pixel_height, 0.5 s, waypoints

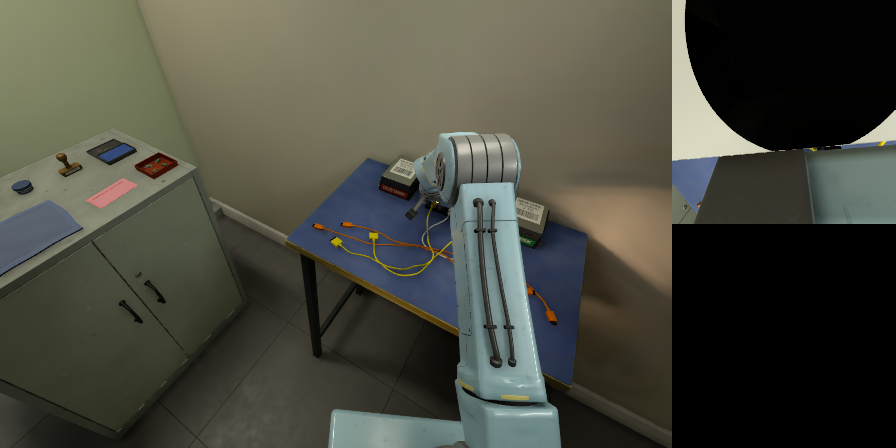R 287 630 710, 24 89 38, 84 0 -54, 23. Base. Camera 678, 0 71 70, 100 0 0

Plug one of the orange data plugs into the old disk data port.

R424198073500483500503 B500500500
